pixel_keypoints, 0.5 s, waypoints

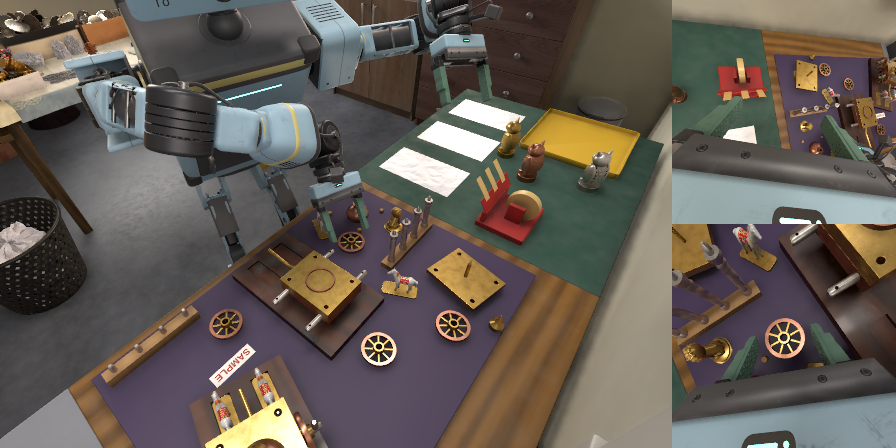R 29 14 815, 31 93 20, -87 36 -32, 72. L 276 -267 762, 21 98 7, -88 21 -43, 110. Base. Camera 1399, -3 -71 -70

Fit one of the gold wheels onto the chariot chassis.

R498449520531512519497534519 L618224500 B500500500
